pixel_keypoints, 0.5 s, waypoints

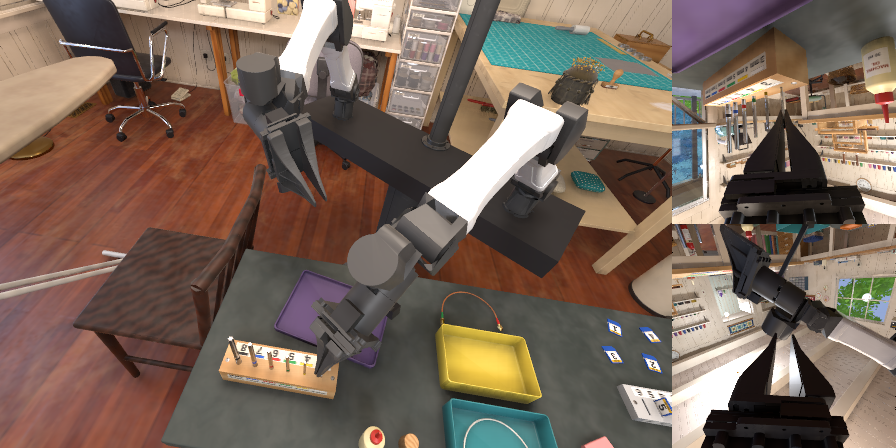R -30 -42 485, 55 68 -49, 84 -47 29, 17. L -20 212 451, -64 77 -1, 69 57 -45, 2. Camera 547, 9 -69 -72

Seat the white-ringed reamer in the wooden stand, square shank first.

R445394500470466500490451500 L536625520489724519481711515
